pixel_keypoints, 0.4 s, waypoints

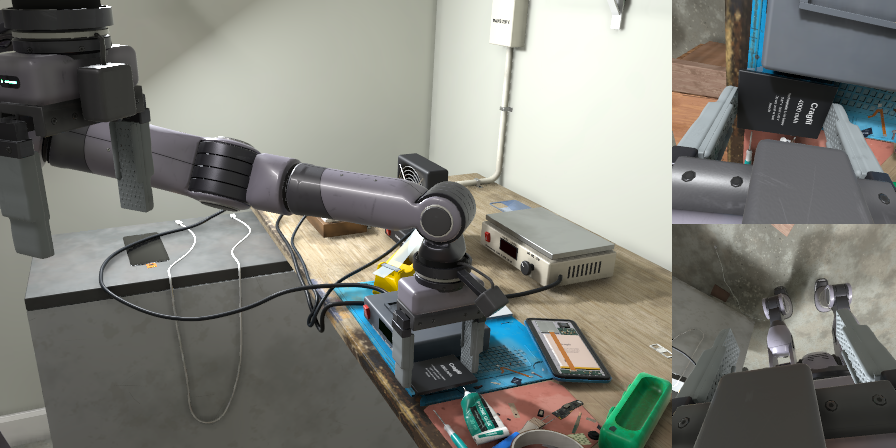R -189 -7 497, 0 93 36, -43 33 -84, 94. L 128 181 825, 1 94 35, 94 -13 31, 83. Camera 497, 0 -93 -36

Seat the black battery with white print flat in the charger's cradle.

R229245500 L599505531629622528562642531
